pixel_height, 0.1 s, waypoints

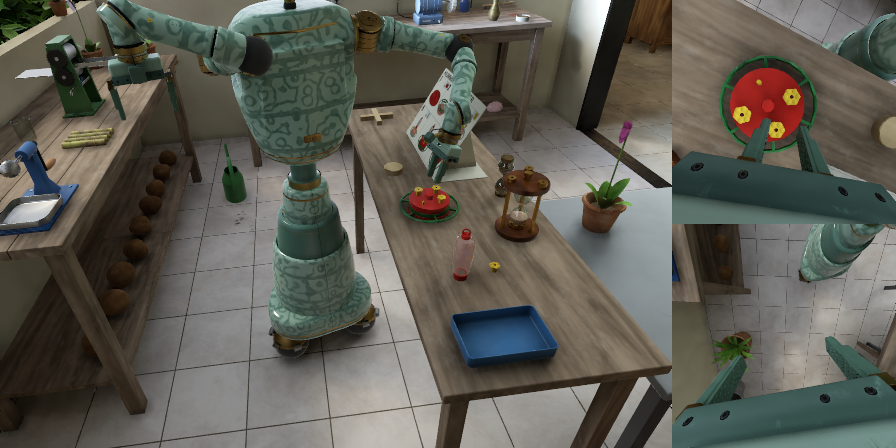R -470 399 1054, 0 100 0, 93 0 37, 110. L 275 746 1273, -28 96 -9, -33 0 94, 37. Base. Camera 845, -3 58 81, 100 5 0

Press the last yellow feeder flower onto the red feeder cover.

R148109446500500500500 L433175099 B542461528
